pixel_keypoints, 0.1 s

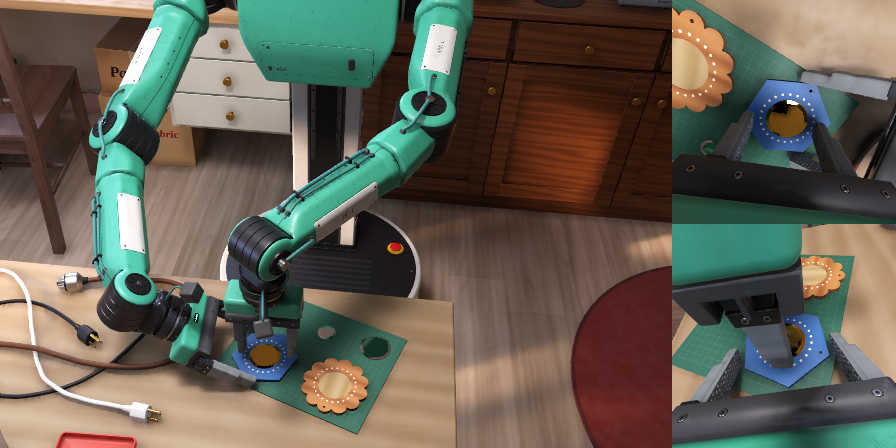R -135 202 1145, 84 42 35, -1 66 -75, 99. L -109 191 1133, -3 76 65, -99 -9 6, 66. Camera 919, 2 -76 -65

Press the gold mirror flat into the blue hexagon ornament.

R346646500418642504410738496 L427601500403676500457684500
